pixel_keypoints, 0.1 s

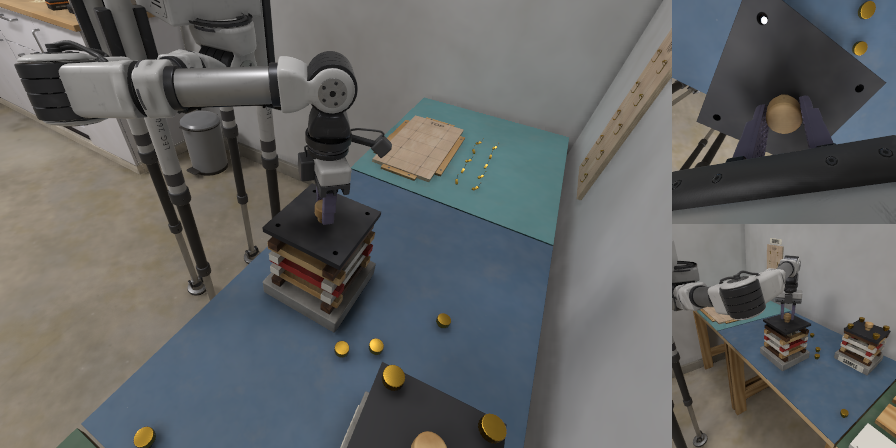R -20 -26 597, -6 73 68, 25 67 -69, 35. Base. Camera 613, 6 -72 -69

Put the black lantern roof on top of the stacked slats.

R490399514485472507491496518 B500500500
